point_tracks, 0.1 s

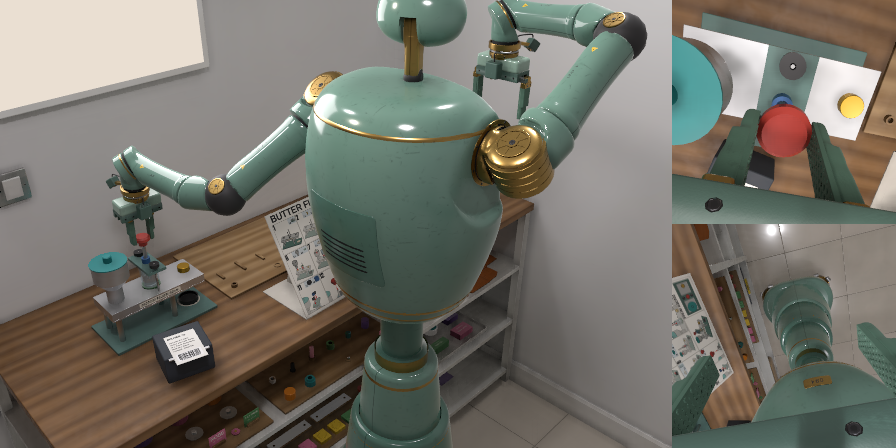R 376 -270 1562, 3 87 48, 68 34 -65, 110. L -498 33 1735, -4 83 55, 74 -34 58, 38. Base. Camera 1113, -3 -87 -48
0: (502.7, 54.6, 1.504)
1: (475.0, 100.1, 1.604)
2: (522.0, 112.8, 1.519)
10: (135.3, 195.8, 1.669)
11: (151.1, 231.8, 1.752)
12: (130.6, 239.8, 1.718)
base: (0.000, 0.000, 0.000)

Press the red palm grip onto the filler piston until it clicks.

0: (502.7, 54.6, 1.504)
1: (475.0, 100.0, 1.604)
2: (522.0, 112.8, 1.519)
10: (135.6, 197.7, 1.672)
11: (149.6, 234.3, 1.751)
12: (132.8, 240.9, 1.724)
